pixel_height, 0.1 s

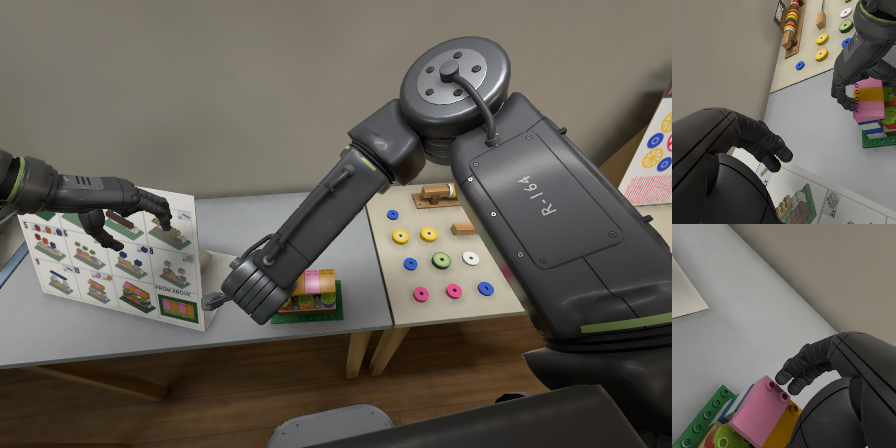R -111 472 244, 1 100 0, -9 0 100, 57, tips 12 4 104, 20 74 105, 6 74 105, -9 34 54, -19 33 47. L -297 319 247, 0 100 0, -77 0 -64, 54, tips 12 -6 104, 20 -73 105, 6 -73 105, -8 -34 55, -18 -33 50. Base. Head -10 50. Camera 587, 0 77 64, 100 0 0

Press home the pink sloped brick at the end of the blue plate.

R279287104500500500499t500501500i500500500m500500500r500500501l501500500 L140232268500500500501t500500500i500500500m500500500r500500500l500500500 B500500500
